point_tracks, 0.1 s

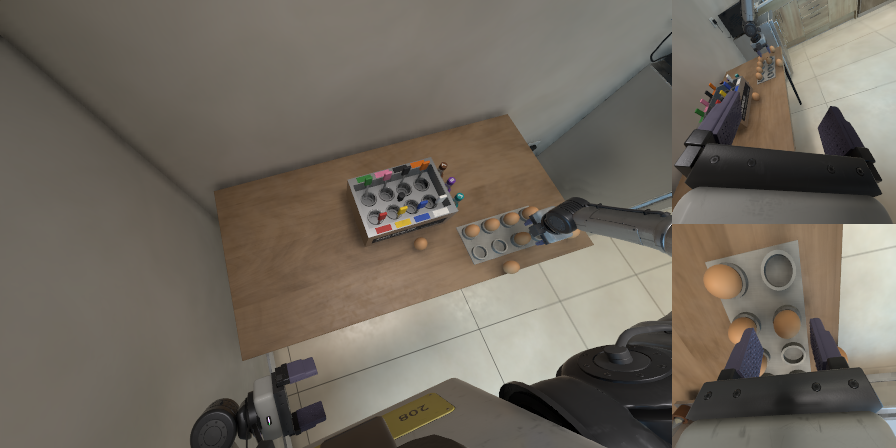R 637 24 847, 23 27 94, 29 90 -33, 58. L -42 318 511, 94 -21 26, 15 96 23, 94. Base. Camera 900, 0 -34 -94
0: (556.7, 220.2, 0.735)
1: (529.5, 219.6, 0.860)
2: (542.7, 242.0, 0.835)
10: (248.2, 413.9, 0.480)
11: (317.6, 413.2, 0.524)
12: (307.7, 364.1, 0.498)
base: (0.000, 0.000, 0.000)

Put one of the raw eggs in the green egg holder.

0: (555.2, 221.0, 0.741)
1: (528.4, 220.3, 0.866)
2: (541.6, 242.5, 0.840)
10: (248.2, 413.9, 0.480)
11: (317.5, 413.2, 0.524)
12: (307.7, 364.1, 0.498)
